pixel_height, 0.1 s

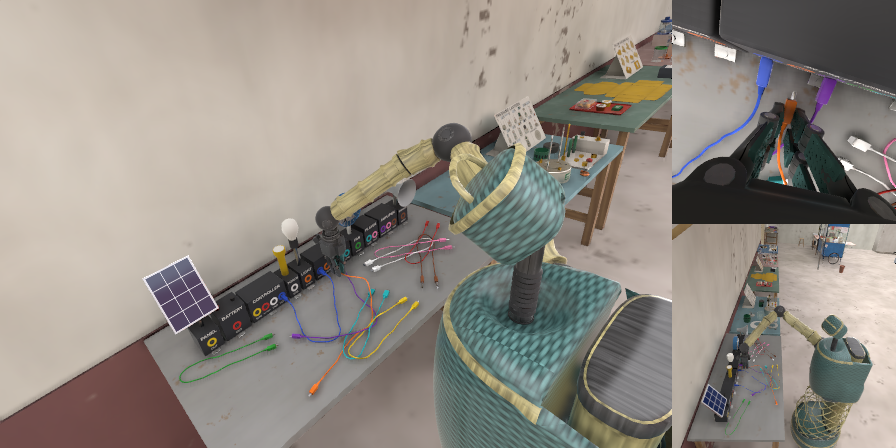R -123 918 1156, 2 100 0, 75 -1 66, 12. Base. Camera 976, -7 52 85, 99 14 0

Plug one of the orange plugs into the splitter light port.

R335268054501499501488 B500500500
